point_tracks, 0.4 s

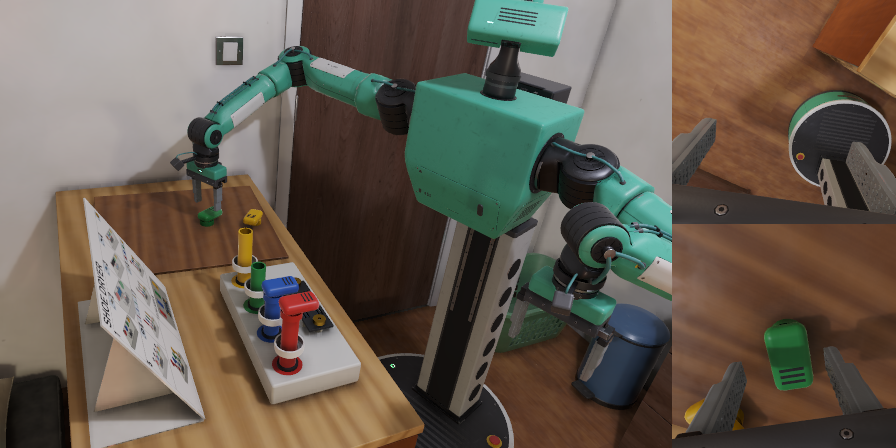R -365 -63 1566, -9 86 50, -83 -34 44, 66. L 332 195 854, -10 87 49, -70 -41 58, 110. Base. Camera 833, 11 -86 -49
0: (205.3, 162.4, 1.505)
1: (217.7, 206.0, 1.547)
2: (195.8, 196.1, 1.585)
10: (573.1, 285.8, 0.795)
11: (511.9, 326.5, 0.892)
12: (589.6, 372.3, 0.816)
base: (0.000, 0.000, 0.000)

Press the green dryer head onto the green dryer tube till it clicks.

0: (205.1, 164.2, 1.507)
1: (217.5, 207.7, 1.549)
2: (195.6, 197.8, 1.586)
10: (573.4, 285.9, 0.795)
11: (512.0, 326.5, 0.892)
12: (589.8, 372.4, 0.816)
